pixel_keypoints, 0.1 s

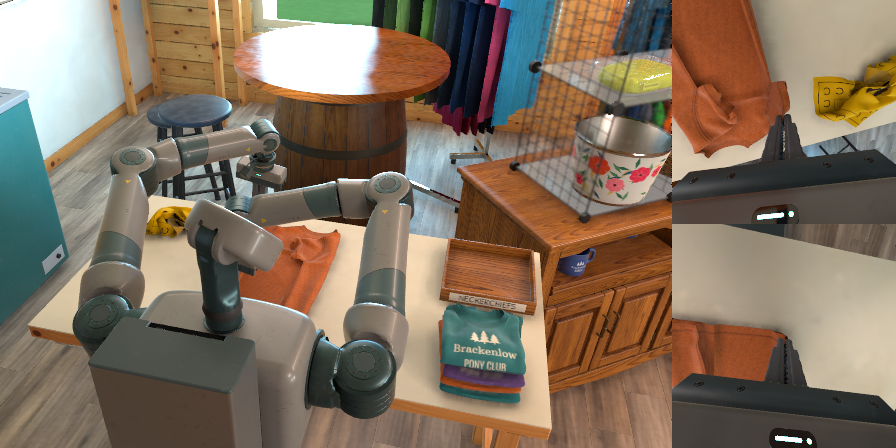R -272 182 1534, -21 79 58, -93 -34 12, 3. L -221 -35 1755, -14 73 66, -95 -29 12, 4. Base. Camera 1045, 2 -83 -55

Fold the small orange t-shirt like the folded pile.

R403554497397608498391604497 L437429489429475491434477492 B500500500
